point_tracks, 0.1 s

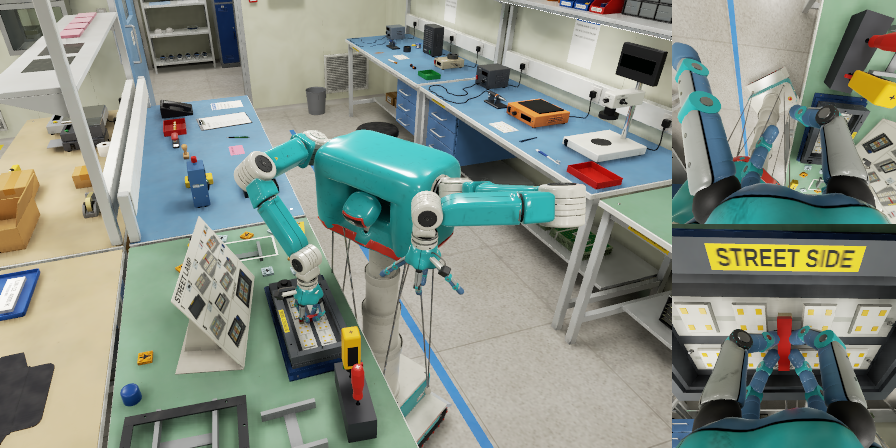R -78 279 1475, 2 84 54, 46 -49 74, 18, tips 0 -15 122, 16 0 122, 0 16 122, -16 0 122. L 206 150 1189, 3 84 54, -38 51 -78, 22, tips 0 18 123, 95 0 110, 0 -18 124, -96 0 108. Base. Camera 1071, -3 -85 -53
0: (306.9, 284.6, 1.411)
1: (305.9, 319.4, 1.461)
2: (312.2, 311.6, 1.489)
3: (0.000, -0.015, 0.122)
4: (0.016, 0.000, 0.122)
5: (0.000, 0.016, 0.122)
6: (-0.016, 0.000, 0.122)
10: (423.0, 244.4, 1.125)
11: (417.8, 290.2, 1.173)
12: (422.0, 279.7, 1.206)
13: (0.000, 0.018, 0.123)
14: (0.095, 0.000, 0.110)
15: (0.000, -0.018, 0.124)
16: (-0.096, 0.000, 0.108)
base: (0.000, 0.000, 0.000)

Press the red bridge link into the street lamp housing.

0: (306.8, 284.5, 1.410)
1: (305.5, 319.7, 1.459)
2: (312.3, 311.3, 1.490)
3: (0.000, -0.017, 0.122)
4: (0.019, 0.000, 0.122)
5: (0.000, 0.019, 0.122)
6: (-0.019, 0.000, 0.122)
10: (423.1, 244.1, 1.125)
11: (417.8, 290.0, 1.173)
12: (422.0, 279.4, 1.206)
13: (0.000, 0.017, 0.123)
14: (0.097, 0.000, 0.108)
16: (-0.096, 0.000, 0.109)
